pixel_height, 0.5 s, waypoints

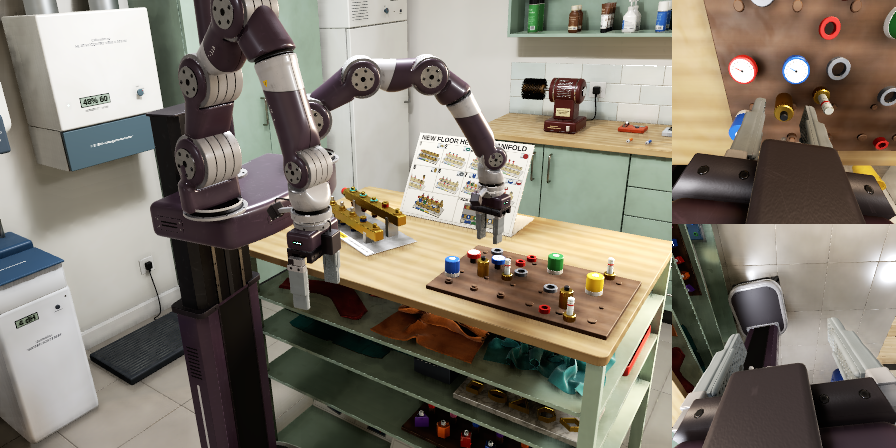R -62 490 931, 0 100 0, -49 0 -87, 94. L 378 643 1470, 1 100 0, 66 0 -75, 41. Base. Camera 759, -2 37 93, 100 6 0

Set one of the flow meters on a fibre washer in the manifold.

R317288268 L507253086500465500500 B500500500
